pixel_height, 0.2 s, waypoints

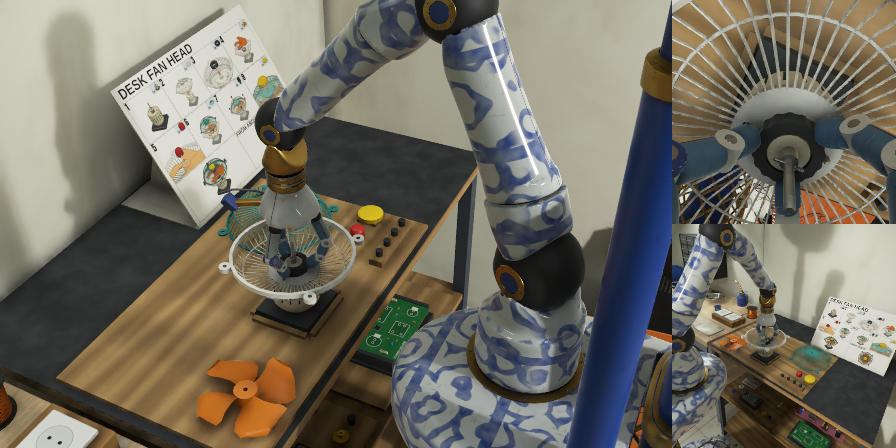R -100 847 1003, 1 100 -1, 55 1 84, 39, tips 0 -26 145, 28 15 146, -21 15 145. Base. Camera 960, -2 61 79, 100 4 0

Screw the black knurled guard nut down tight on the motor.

R292260111500507501485t501528486i460476472m534481478 B500500500
